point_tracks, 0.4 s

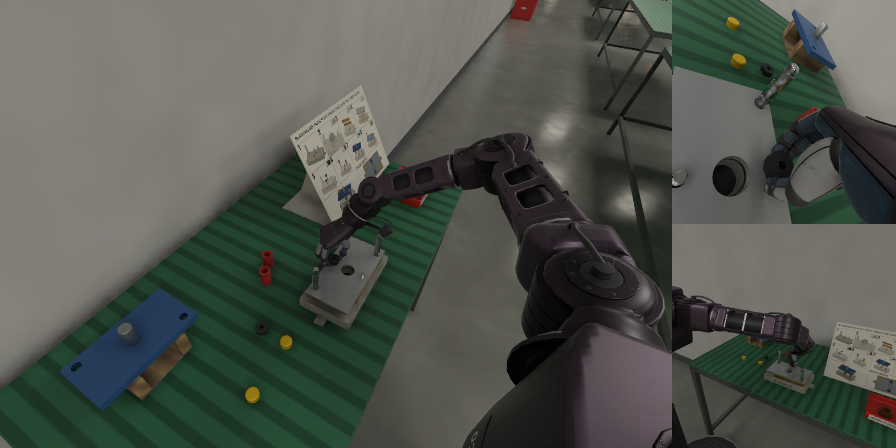R -6 87 811, -5 72 69, -93 23 -30, 21, tips 11 22 104, 20 55 105, 5 55 106, -9 36 47, -18 35 43. Base. Camera 1493, 5 -72 -69
0: (334.9, 223.4, 0.728)
1: (340.1, 256.2, 0.817)
2: (324.8, 260.5, 0.805)
3: (0.011, 0.022, 0.104)
4: (0.020, 0.055, 0.105)
5: (0.005, 0.055, 0.106)
6: (-0.009, 0.036, 0.047)
7: (-0.018, 0.035, 0.043)
base: (0.000, 0.000, 0.000)

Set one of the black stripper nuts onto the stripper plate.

0: (335.3, 223.8, 0.728)
1: (340.8, 256.8, 0.817)
2: (324.4, 260.7, 0.805)
3: (0.012, 0.019, 0.104)
4: (0.020, 0.057, 0.105)
5: (0.005, 0.057, 0.106)
